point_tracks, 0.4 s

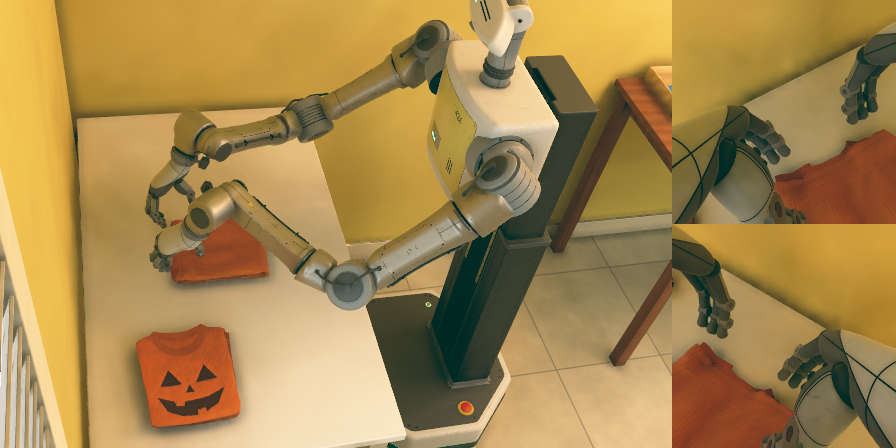R -389 -21 2027, 19 76 62, -94 33 -13, 63, tips 12 12 134, 25 90 135, 7 91 135, -11 91 131. L -362 72 1941, 7 44 89, 97 -22 3, 63, tips 12 -12 134, 25 -90 135, 7 -91 135, -11 -91 132. Base. Camera 2365, 12 -68 -72
0: (161.4, 175.6, 1.953)
1: (192.9, 209.1, 2.032)
2: (160.7, 220.2, 2.022)
3: (0.012, 0.012, 0.134)
4: (0.025, 0.090, 0.135)
5: (0.007, 0.091, 0.135)
6: (-0.011, 0.091, 0.131)
10: (168.5, 231.4, 1.834)
11: (198.7, 249.6, 1.943)
12: (164.2, 257.4, 1.940)
13: (0.012, -0.012, 0.134)
14: (0.025, -0.090, 0.135)
15: (0.007, -0.091, 0.135)
16: (-0.011, -0.091, 0.132)
base: (0.000, 0.000, 0.000)

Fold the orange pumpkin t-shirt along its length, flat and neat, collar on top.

0: (170.5, 175.0, 1.940)
1: (203.8, 201.6, 2.041)
2: (162.3, 223.2, 2.002)
3: (0.009, -0.006, 0.133)
4: (0.025, 0.108, 0.135)
5: (0.007, 0.109, 0.135)
6: (-0.011, 0.109, 0.131)
10: (182.9, 227.8, 1.814)
11: (211.6, 249.4, 1.923)
12: (170.7, 254.9, 1.916)
13: (0.011, -0.005, 0.134)
14: (0.025, -0.097, 0.135)
15: (0.007, -0.096, 0.135)
16: (-0.011, -0.098, 0.132)
